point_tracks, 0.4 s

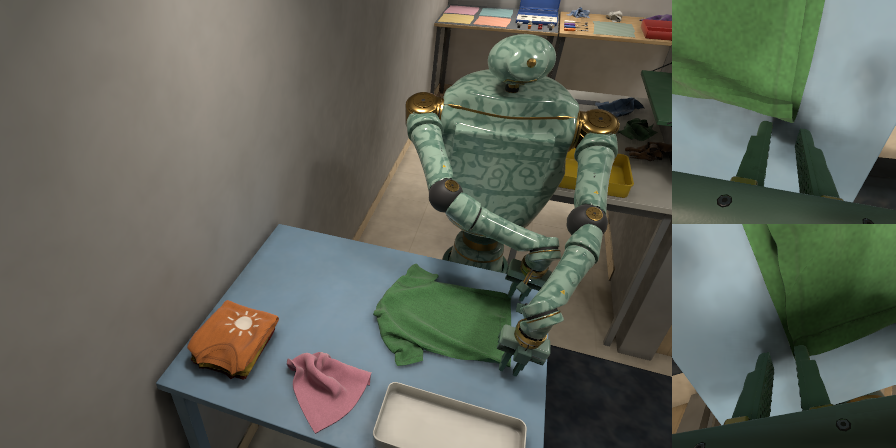R 529 207 1448, -7 67 74, -93 -32 20, 22. L 438 363 1247, -13 77 63, 93 31 -19, 24. Base. Camera 1072, -2 -80 -60
0: (530.6, 269.2, 1.359)
1: (522.7, 296.2, 1.444)
2: (508.5, 291.2, 1.452)
10: (526.2, 337.4, 1.172)
11: (517.1, 370.1, 1.243)
12: (499.7, 363.7, 1.251)
base: (0.000, 0.000, 0.000)

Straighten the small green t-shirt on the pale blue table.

0: (528.6, 264.9, 1.355)
1: (525.8, 294.1, 1.433)
2: (508.7, 289.2, 1.445)
10: (523.7, 332.6, 1.166)
11: (520.3, 366.5, 1.235)
12: (500.0, 360.1, 1.247)
